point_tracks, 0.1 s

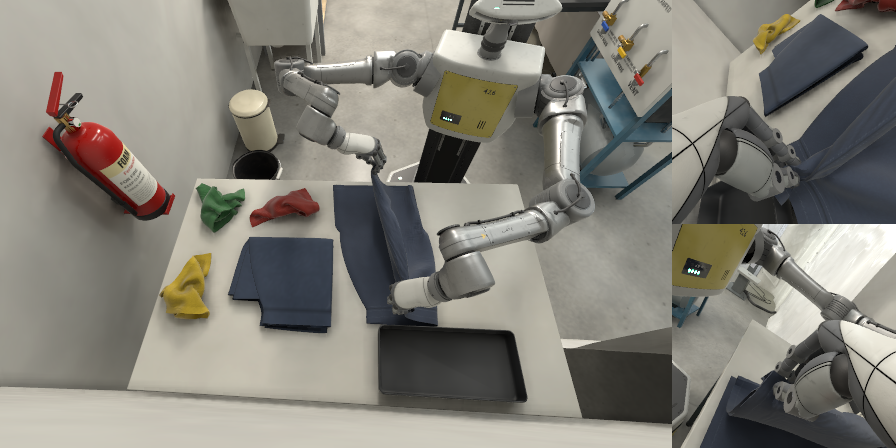R 115 -182 967, 37 50 79, 92 -4 -40, 0, tips 20 54 130, 27 65 136, 6 60 135, -11 56 132. L 176 200 819, 8 48 87, 99 -11 -3, 0, tips 17 -40 135, 27 -55 136, 9 -55 136, -11 -51 132. Base. Camera 919, -4 -49 -87
0: (360.8, 135.9, 0.873)
1: (369.4, 164.2, 0.971)
2: (375.6, 163.5, 0.963)
3: (0.020, 0.054, 0.130)
4: (0.027, 0.065, 0.136)
5: (0.006, 0.060, 0.135)
6: (-0.011, 0.056, 0.132)
10: (407.8, 285.4, 0.714)
11: (406.2, 299.2, 0.818)
12: (398.5, 299.9, 0.819)
13: (0.017, -0.040, 0.135)
14: (0.027, -0.055, 0.136)
15: (0.009, -0.055, 0.136)
16: (-0.011, -0.051, 0.132)
base: (0.000, 0.000, 0.000)

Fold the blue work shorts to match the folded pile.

0: (349.0, 143.4, 0.902)
1: (359.2, 170.1, 1.000)
2: (365.2, 169.3, 0.991)
3: (0.023, 0.082, 0.112)
4: (0.020, 0.036, 0.123)
5: (0.006, 0.047, 0.129)
6: (-0.011, 0.054, 0.131)
10: (398.6, 287.6, 0.730)
11: (398.8, 300.9, 0.834)
12: (391.3, 301.8, 0.835)
13: (0.024, -0.086, 0.109)
14: (0.017, -0.028, 0.121)
15: (0.005, -0.041, 0.128)
